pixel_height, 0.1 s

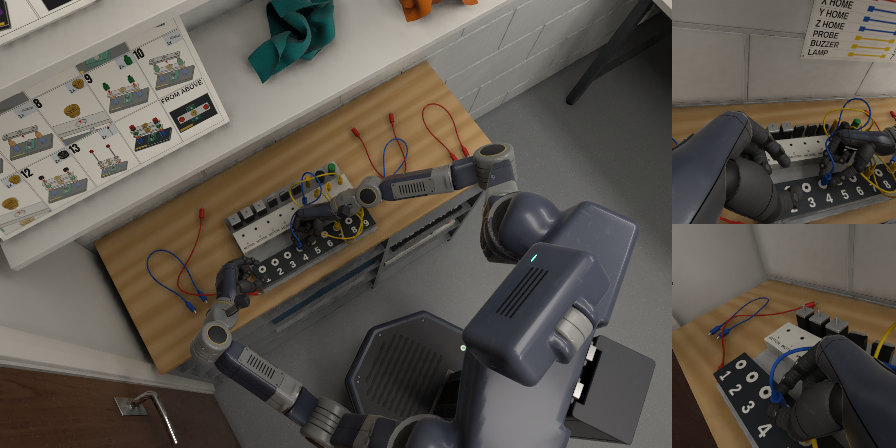R -85 1373 415, -35 66 -67, -89 -1 45, 2, tips 16 35 124, 16 58 126, 7 45 63, -10 43 56, -22 42 51. L -172 1245 309, 60 69 39, 54 0 -84, 11, tips 15 -28 124, 15 -65 126, 6 -43 74, -10 -41 66, -22 -39 60. Base. Camera 1444, 1 95 32, 100 -1 0

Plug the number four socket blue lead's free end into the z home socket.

R300243067500500500498t501517494i503483494m500500500r500500500l501499500 L258269199500500500501t500500500i500500500m500500500r500500500l500500500 B500500500
